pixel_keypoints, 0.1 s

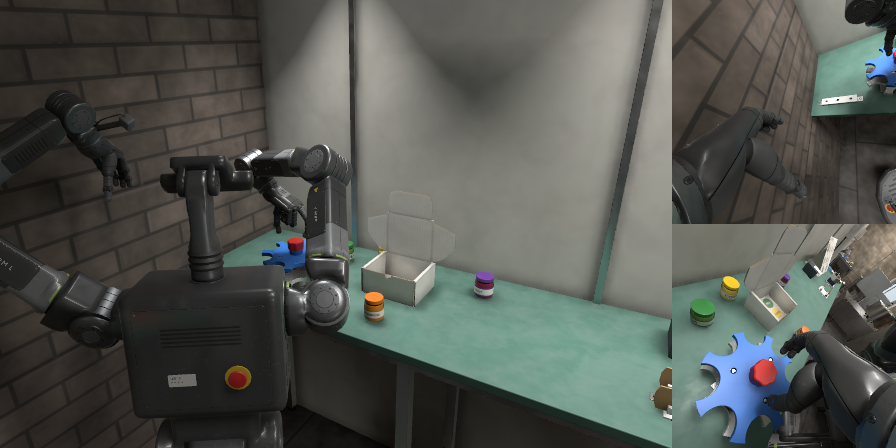R -128 19 1350, 3 93 36, 94 10 -32, 69, tips 13 7 124, 25 89 125, 7 92 125, -10 41 61, -22 40 55. L -518 -82 1107, 3 93 36, 5 36 -93, 96, tips 15 12 123, 21 -106 124, 4 -106 125, -13 -107 122, -28 -104 102. Base. Camera 687, -3 -93 -36

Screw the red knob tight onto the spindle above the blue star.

R447436465433498460467498473t501495500i500503500m500502500r500501503l500500502 L272372499273458499292437499 B500500500
